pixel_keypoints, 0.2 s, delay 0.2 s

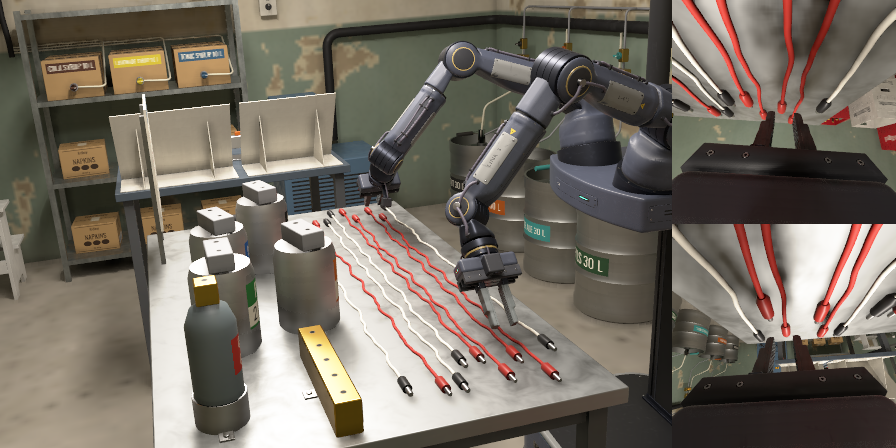R 106 -66 2106, -12 47 88, -97 14 -20, 25. L 302 173 1330, 21 87 -44, 97 -14 20, 25. Base. Camera 1447, -7 -95 -31

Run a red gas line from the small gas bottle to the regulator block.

R540439512540469512525472512 L649571487
